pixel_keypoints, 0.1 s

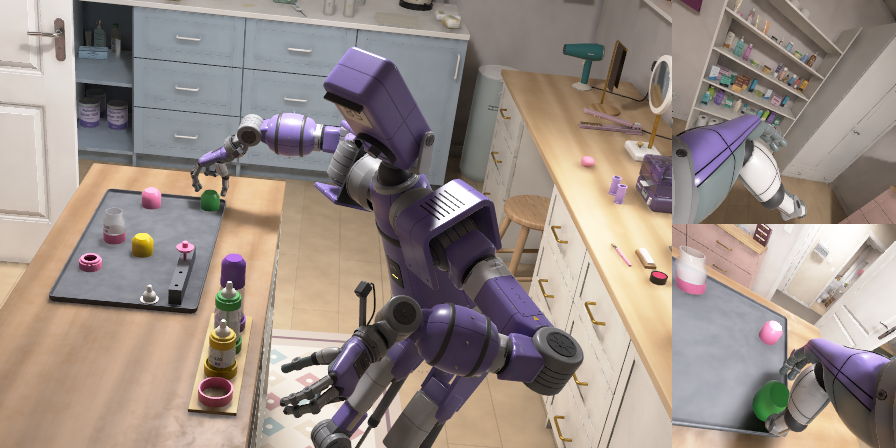R -351 -98 2502, -10 88 46, -95 -23 23, 60, tips 15 9 124, 24 84 125, 6 84 125, -10 40 66. L -75 262 1443, -94 32 10, -7 -47 88, 80, tips 15 1 124, 24 -94 126, 7 -95 125, -10 -41 66. Base. Camera 1155, 10 -88 -46

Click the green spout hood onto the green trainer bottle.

R376399504386461505363453504t500505500i500495500m500495500r500500500 L523706500452710501454771498t499500500i500499500r500500500 B500500500
